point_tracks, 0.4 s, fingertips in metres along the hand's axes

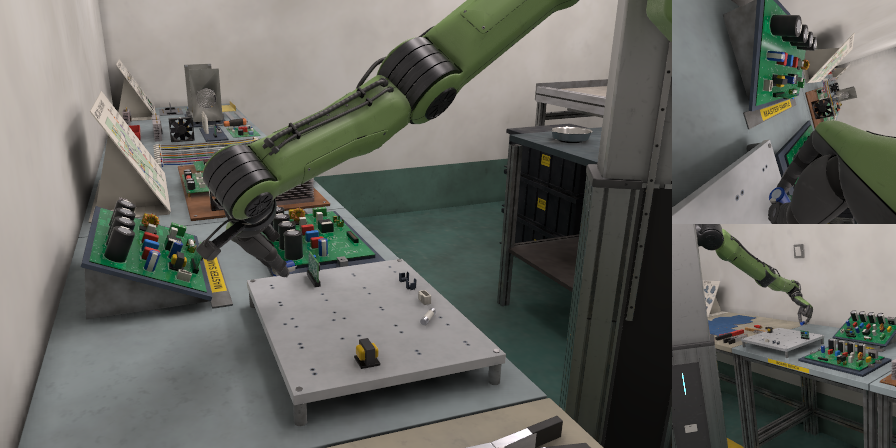R -88 63 887, 48 66 58, -57 -26 78, 4, tips 15 33 124, 15 60 126, 6 44 63, -10 42 56. Base. Camera 414, -2 -94 -33
0: (228.2, 210.9, 0.817)
1: (279.5, 268.1, 0.877)
2: (271.4, 263.0, 0.896)
3 thumb: (0.015, 0.033, 0.124)
4 index: (0.015, 0.060, 0.126)
5 middle: (0.006, 0.044, 0.063)
6 ring: (-0.010, 0.042, 0.056)
base: (0.000, 0.000, 0.000)

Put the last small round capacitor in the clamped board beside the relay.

0: (226.1, 179.9, 0.804)
1: (278.0, 239.9, 0.865)
2: (271.2, 236.1, 0.881)
3 thumb: (0.017, 0.053, 0.117)
4 index: (0.019, 0.040, 0.118)
